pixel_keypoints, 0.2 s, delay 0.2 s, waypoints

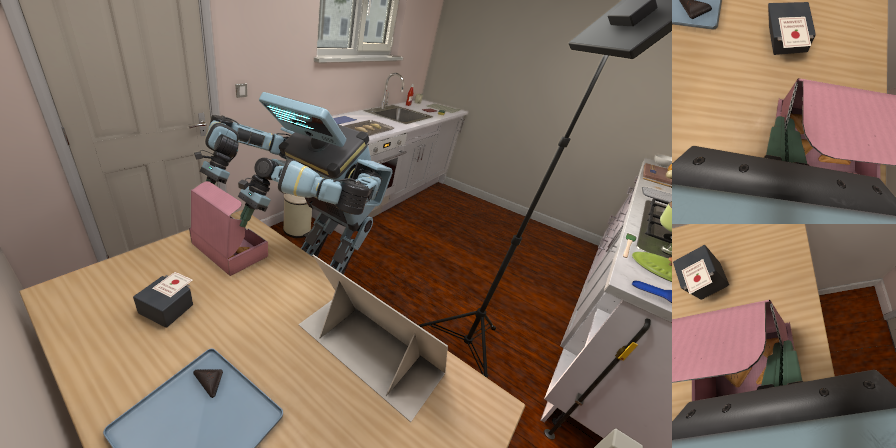R -511 -113 1284, -43 90 7, -78 -41 48, 2. L -327 -3 1155, -44 89 11, -71 -42 56, 1. Base. Camera 850, 10 -84 -54

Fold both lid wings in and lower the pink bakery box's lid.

R397426537380463525378461521 L431457560412498532413500538 B501501501
